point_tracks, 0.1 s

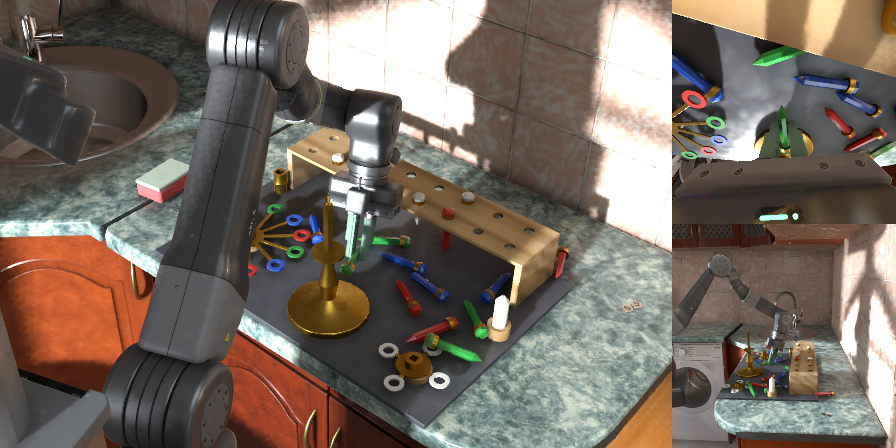R 35 43 1507, -12 93 34, 92 23 -31, 13. Base. Camera 996, 0 -80 -60
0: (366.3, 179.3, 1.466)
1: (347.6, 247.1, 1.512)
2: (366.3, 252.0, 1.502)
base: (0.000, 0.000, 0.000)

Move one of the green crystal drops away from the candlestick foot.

0: (374.8, 181.3, 1.460)
1: (352.9, 245.8, 1.514)
2: (361.7, 251.3, 1.502)
